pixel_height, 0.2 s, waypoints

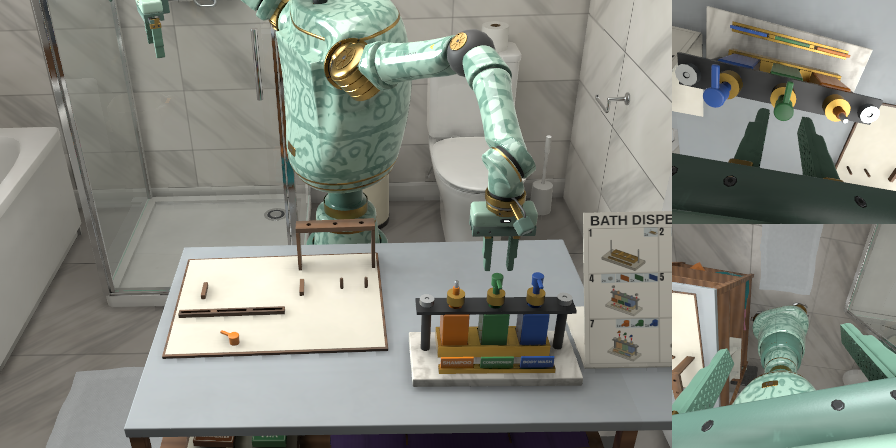R -464 593 1815, 0 100 0, -36 0 93, 110. L 273 807 1148, 0 100 1, -100 0 3, 31. Base. Camera 1032, -2 53 85, 100 3 0

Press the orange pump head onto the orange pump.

R155044438 L490243267500509500506 B500500500
